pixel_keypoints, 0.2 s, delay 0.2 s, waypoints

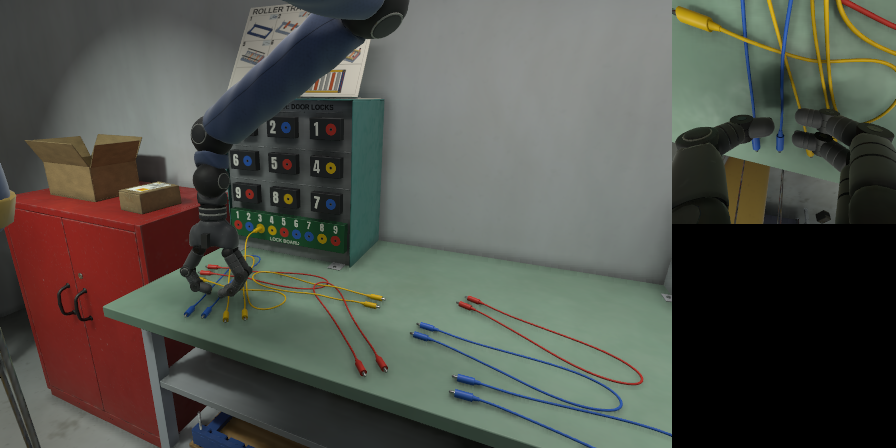R -278 162 905, -2 98 21, 99 5 -13, 22, tips 0 -23 159, 15 22 160, -15 21 160. Base. Camera 464, 1 -95 -31

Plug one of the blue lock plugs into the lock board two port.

R375544492367617492387619490t500500500i500500500m500500500 B500501500
